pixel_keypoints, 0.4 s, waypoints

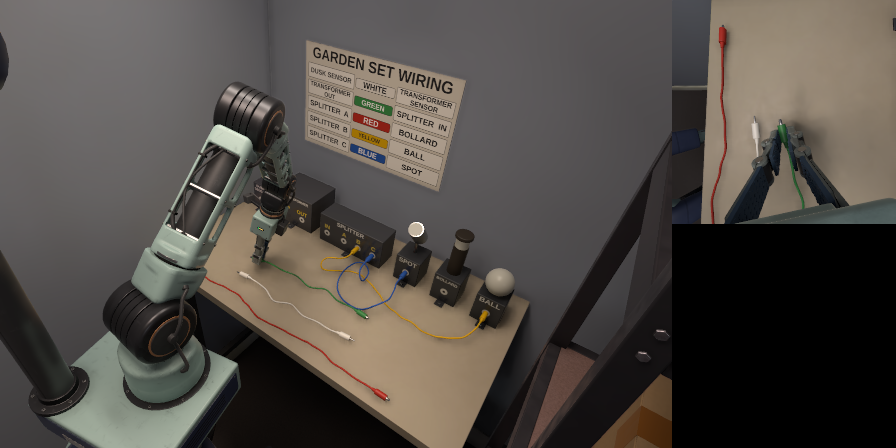R -223 93 1194, -30 70 65, 35 -55 75, 12. Base. Camera 857, 6 -79 -60

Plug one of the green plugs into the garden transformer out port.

R433492494424536505430531495 B500500500
